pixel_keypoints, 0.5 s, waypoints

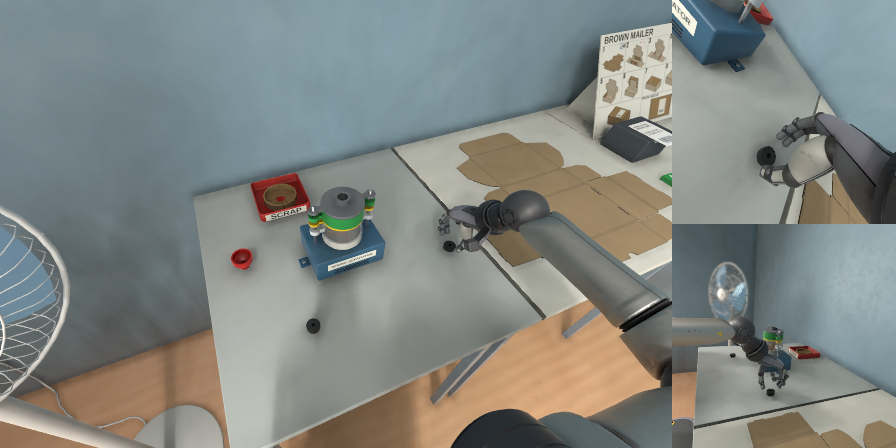R 259 34 705, 0 67 74, -38 -69 62, 39, tips 13 14 105, 20 66 105, 5 65 105, -8 34 55. Base. Head -22 48. Camera 580, 0 -67 -74

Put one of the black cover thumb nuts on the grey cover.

R628474525618542526606518517t500503500i500497500m500498499r500500501 B500500500 E501500
